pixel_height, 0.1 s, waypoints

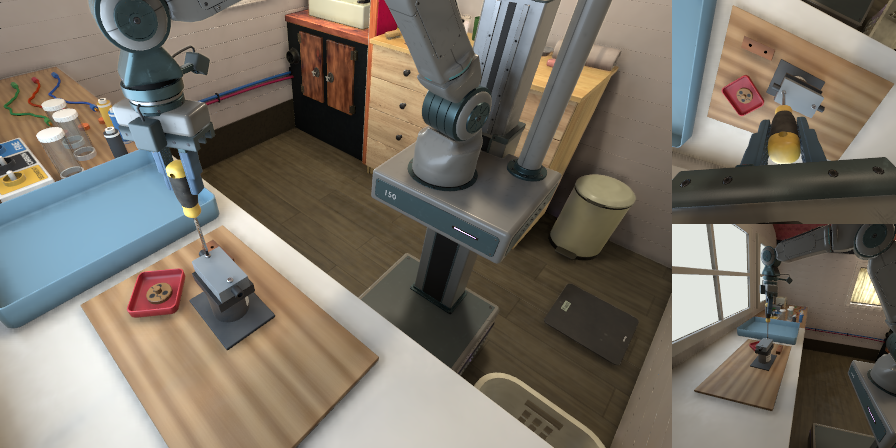R -224 326 451, -1 100 -1, 96 0 -28, 29. Camera 616, 0 67 74, 100 0 0

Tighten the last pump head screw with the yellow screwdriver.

R184183288501557499491
